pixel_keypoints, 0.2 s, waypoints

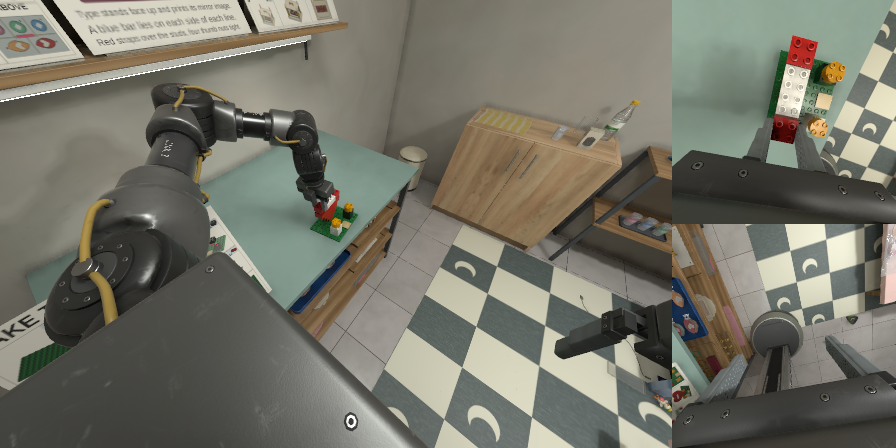R 323 177 243, -1 67 74, 77 48 -43, 110. L -56 -64 776, 9 52 85, 87 37 -32, 30. Base. Head 40 47. Camera 644, 1 -67 -74

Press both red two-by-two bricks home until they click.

R907708499 L477437504485474510481470497 B500500500
